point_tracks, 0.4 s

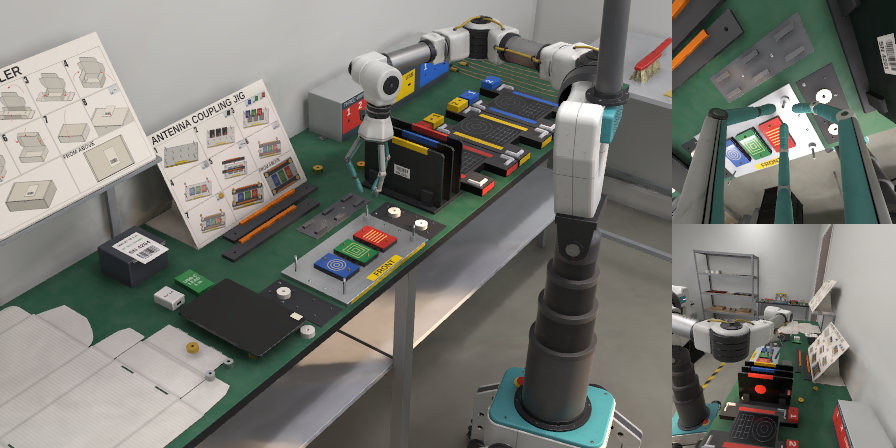R 84 -85 2455, -8 88 47, 99 14 -8, 29, tips 0 -21 199, 18 10 199, -18 11 200. Base. Camera 1368, 0 -84 -55
0: (373.3, 145.2, 2.398)
1: (358.7, 187.6, 2.457)
2: (378.1, 190.3, 2.453)
3: (0.000, -0.021, 0.199)
4: (0.018, 0.010, 0.199)
5: (-0.018, 0.011, 0.200)
base: (0.000, 0.000, 0.000)

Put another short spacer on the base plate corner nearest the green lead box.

0: (373.8, 144.8, 2.400)
1: (359.1, 187.2, 2.459)
2: (378.6, 189.9, 2.455)
base: (0.009, 0.025, 0.000)
